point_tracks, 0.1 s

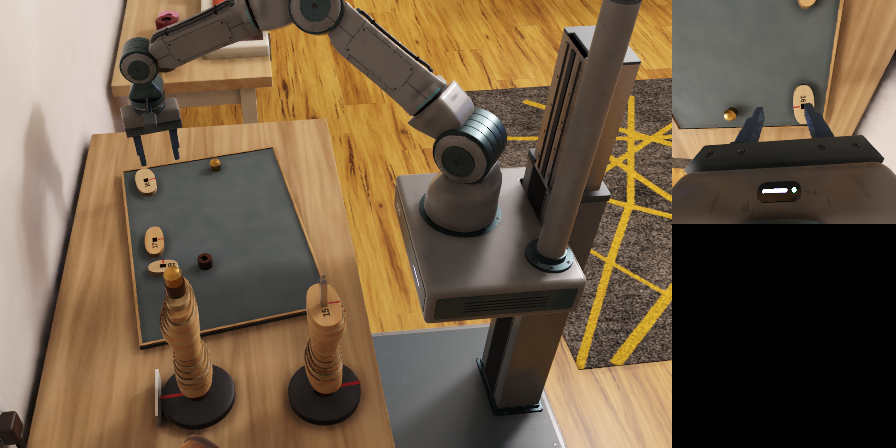R -371 -143 1518, 0 75 67, -95 22 -24, 58. Base. Camera 1014, 1 -74 -67
0: (148.5, 106.2, 1.438)
1: (177.0, 151.3, 1.527)
2: (139.7, 158.6, 1.508)
base: (0.000, 0.000, 0.000)

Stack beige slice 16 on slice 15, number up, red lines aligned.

0: (133.7, 114.0, 1.462)
1: (161.9, 158.1, 1.552)
2: (125.0, 164.9, 1.533)
